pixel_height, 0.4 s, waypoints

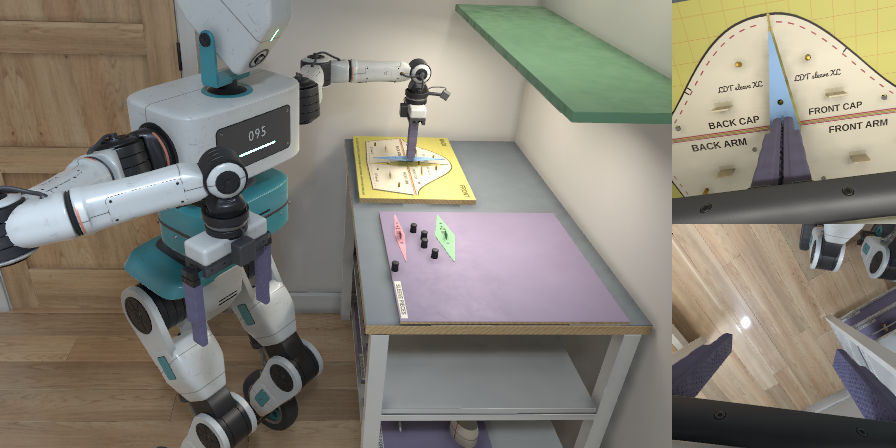R -151 629 768, 0 100 0, 62 0 79, 128. L 254 740 1709, 0 100 0, 1 0 -100, 1. Base. Camera 795, 1 51 86, 100 -3 0

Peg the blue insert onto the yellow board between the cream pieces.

R232314167 L409158037500500500499 B500500500
